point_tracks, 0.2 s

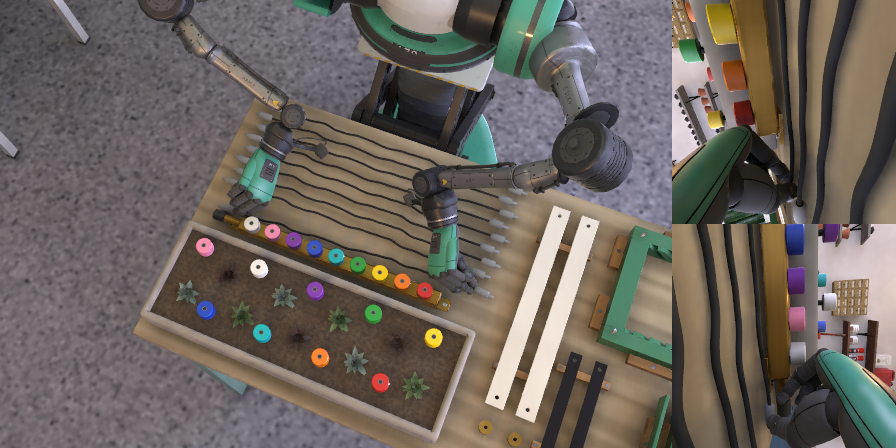R -204 -38 1522, -70 42 58, 5 83 -55, 6, tips 15 29 125, 16 57 124, 7 44 74, -10 41 66, -22 39 59. L 260 120 1441, 72 61 32, 55 -79 27, 0, tips 15 -38 125, 16 -54 126, 6 -44 68, -10 -41 60, -21 -40 54. Base. Camera 1413, -7 -36 -93
0: (273.7, 177.9, 1.453)
1: (236.1, 199.5, 1.530)
2: (235.8, 209.8, 1.515)
3: (0.015, 0.029, 0.125)
4: (0.016, 0.057, 0.124)
5: (0.007, 0.044, 0.074)
6: (-0.010, 0.041, 0.066)
7: (-0.022, 0.039, 0.059)
10: (426.4, 247.7, 1.402)
11: (470.9, 280.4, 1.443)
12: (465.8, 288.7, 1.438)
13: (0.015, -0.038, 0.125)
14: (0.016, -0.054, 0.126)
15: (0.006, -0.044, 0.068)
16: (-0.010, -0.041, 0.060)
17: (-0.021, -0.040, 0.054)
base: (0.000, 0.000, 0.000)

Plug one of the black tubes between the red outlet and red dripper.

0: (271.3, 174.9, 1.429)
1: (233.2, 195.8, 1.507)
2: (232.7, 208.4, 1.489)
3: (0.015, 0.031, 0.125)
4: (0.014, 0.072, 0.127)
5: (0.007, 0.043, 0.074)
7: (-0.021, 0.039, 0.059)
10: (426.8, 248.6, 1.403)
11: (471.1, 281.1, 1.445)
12: (466.0, 289.5, 1.440)
13: (0.016, -0.049, 0.122)
14: (0.018, -0.043, 0.123)
16: (-0.010, -0.041, 0.059)
